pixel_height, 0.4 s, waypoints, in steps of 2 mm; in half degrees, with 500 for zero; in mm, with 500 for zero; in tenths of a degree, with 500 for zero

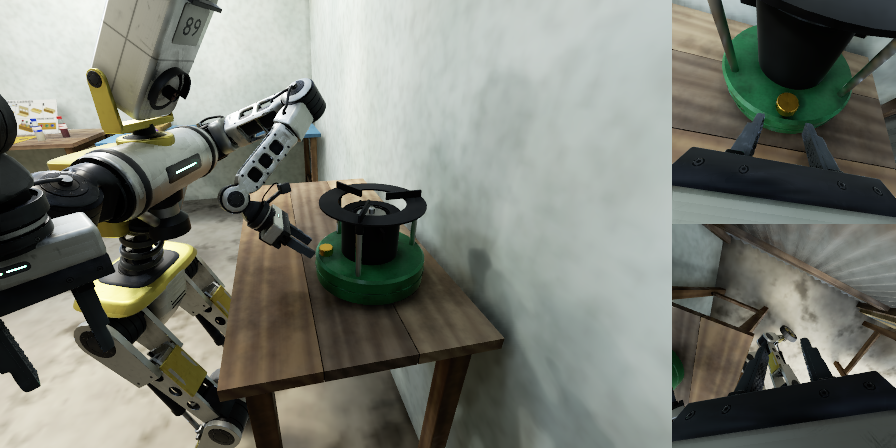R -251 234 197, 0 100 0, -67 0 -74, 45. L -73 390 646, 73 67 15, 20 0 -98, 54. Base. Camera 1290, 0 45 89, 100 1 0

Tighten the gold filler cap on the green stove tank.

R066353528499500501500 L315247446500500500500 B500500499
